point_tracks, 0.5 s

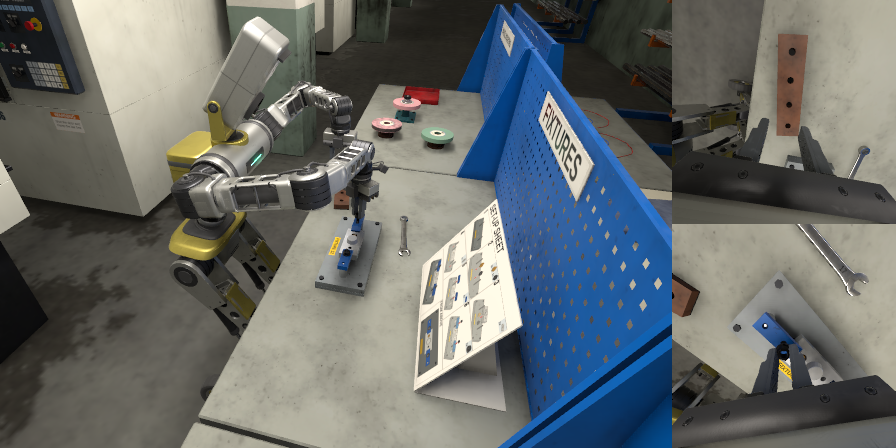R 69 -35 1226, -1 81 59, 72 42 -56, 16. L 14 -220 1417, -2 81 59, 97 15 -18, 42. Base. Camera 797, 2 -81 -59
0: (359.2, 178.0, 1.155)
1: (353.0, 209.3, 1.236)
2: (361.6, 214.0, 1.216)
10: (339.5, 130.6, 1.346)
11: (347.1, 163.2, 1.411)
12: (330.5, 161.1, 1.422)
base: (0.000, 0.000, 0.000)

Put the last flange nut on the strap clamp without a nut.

0: (358.8, 183.3, 1.166)
1: (354.5, 215.0, 1.242)
2: (359.2, 217.6, 1.231)
10: (339.5, 130.7, 1.346)
11: (347.1, 163.2, 1.411)
12: (330.5, 161.2, 1.422)
